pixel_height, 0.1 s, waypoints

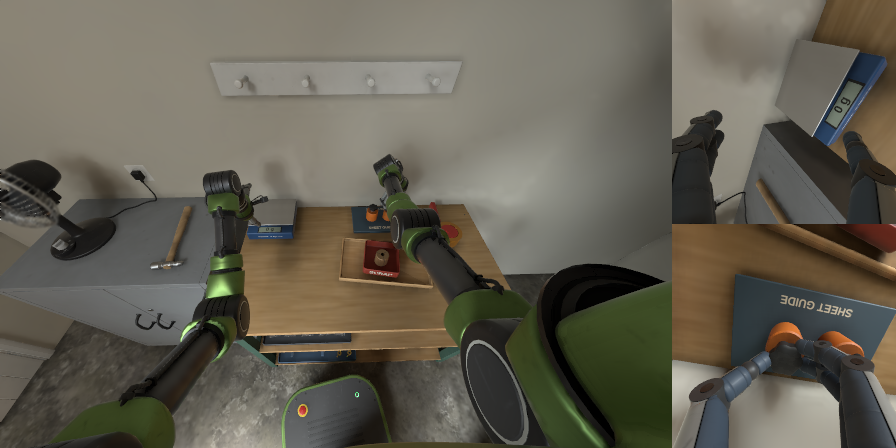R 251 721 712, -1 100 0, -95 -1 -31, 26, tips 0 -21 144, 12 20 146, -12 23 146. L -315 601 596, -11 67 74, 25 74 -63, 126, tips 0 75 145, 12 -74 147, -12 -74 147. Base. Camera 819, 0 77 64, 100 0 0

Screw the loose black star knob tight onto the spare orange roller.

R390205098501507499486t500531485i500476490m500472489 L251204217 B500500500
